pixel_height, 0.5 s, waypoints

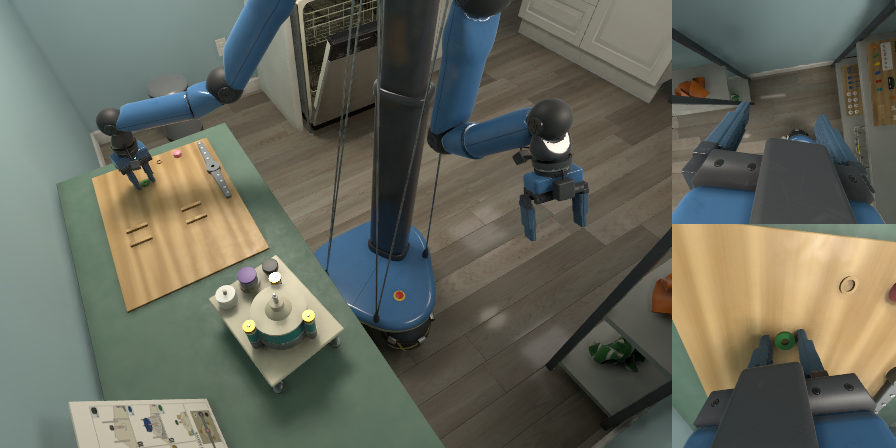R -627 910 929, 0 100 0, 71 0 70, 37. L 421 692 544, 23 88 -41, -97 15 -21, 94. Base. Camera 930, -3 78 63, 100 4 0

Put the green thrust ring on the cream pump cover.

R143180020500500500480 L554225237 B500500500
